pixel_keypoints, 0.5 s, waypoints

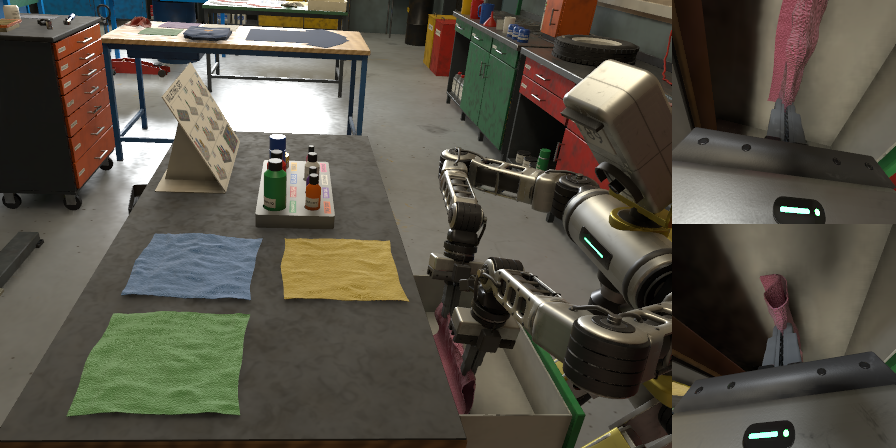R 242 190 1211, -15 98 15, 98 13 12, 2. L 250 272 1059, -17 87 45, 98 13 12, 2. Base. Camera 1474, 6 -89 -46

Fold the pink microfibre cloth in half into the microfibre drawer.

R627565509614644510626646511 L658655513648729513635728513 B500500500
